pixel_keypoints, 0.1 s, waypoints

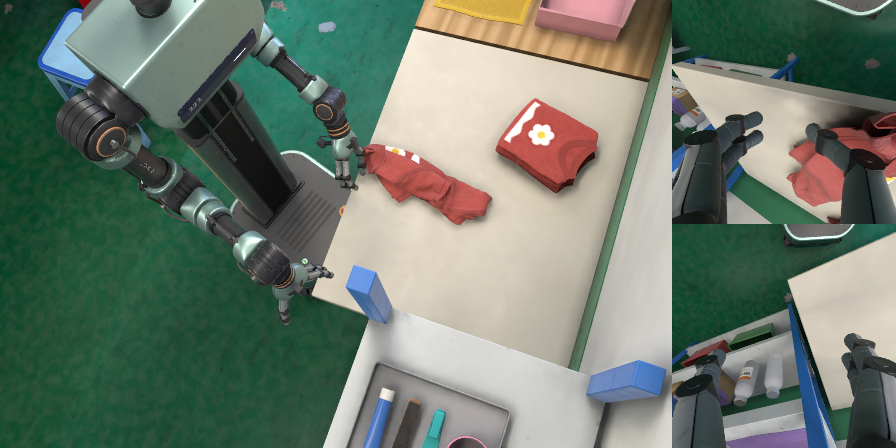R -70 170 1520, 29 39 87, 63 -77 13, 126, tips 0 -75 146, 12 74 147, -12 74 147. L 57 -126 1771, 31 75 58, 48 -65 59, 47, tips 0 33 146, 12 -31 147, -12 -31 147. Base. Camera 1695, -16 -29 -94

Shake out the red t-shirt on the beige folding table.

R451583500450642500489570500 L506376498526417500514442497t500501500i500500500m500498500 B500500500
